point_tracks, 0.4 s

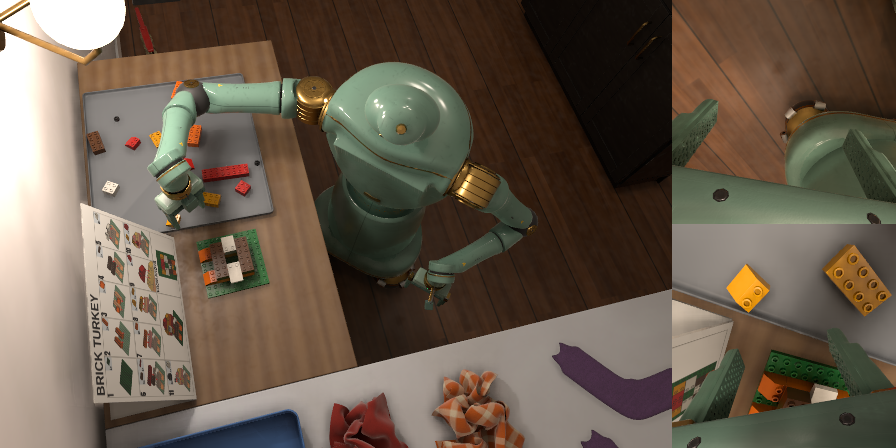R -377 -26 1344, -5 47 88, 65 -66 38, 74. L 288 228 1730, -11 42 90, -86 -49 13, 110. Base. Camera 2122, 11 -42 -90
0: (177.1, 188.3, 1.237)
1: (173.3, 224.9, 1.326)
2: (201.1, 201.2, 1.361)
10: (432.5, 280.6, 1.622)
11: (405.1, 282.5, 1.739)
12: (440.0, 302.4, 1.722)
base: (0.000, 0.000, 0.000)

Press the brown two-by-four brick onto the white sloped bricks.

0: (151.2, 158.8, 1.268)
1: (143.5, 191.4, 1.361)
2: (180.4, 183.0, 1.381)
10: (432.4, 280.6, 1.623)
11: (405.1, 282.5, 1.739)
12: (440.0, 302.4, 1.722)
